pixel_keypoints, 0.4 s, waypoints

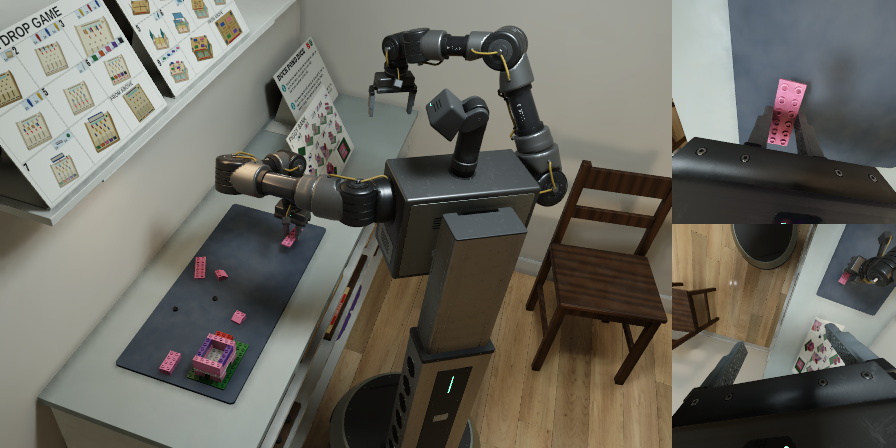R 164 -342 1887, -6 75 65, -97 10 -21, 110. L -147 37 2089, -6 75 66, -91 -32 28, 31. Base. Camera 2266, 6 -75 -66

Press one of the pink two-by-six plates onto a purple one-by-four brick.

R558276500 L435508442432548442438552446 B500500500
